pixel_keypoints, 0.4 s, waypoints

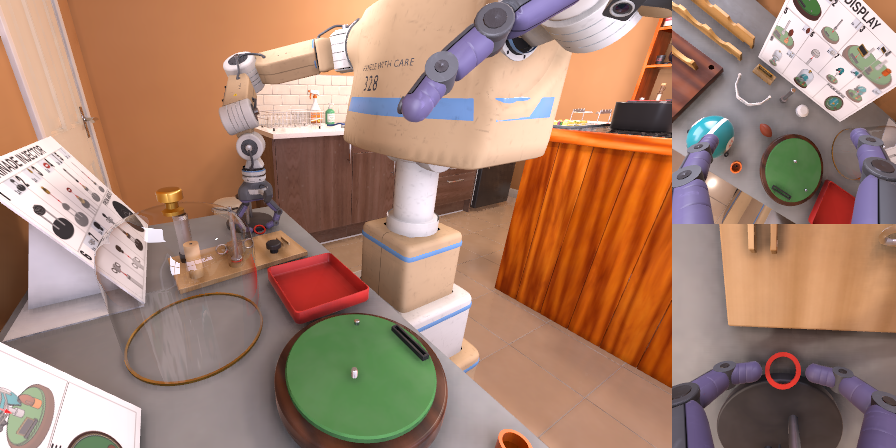R -214 20 859, -1 92 39, -82 22 -53, 38, tips 0 -27 130, 0 27 131. L 112 -37 154, -47 88 4, -85 -46 24, 126, tips 0 75 146, 0 -74 147. Base. Camera 1139, 1 -92 -39

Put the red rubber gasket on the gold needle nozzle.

R419451503435508505412516500t500500500i500500500 L839103499 B500500500
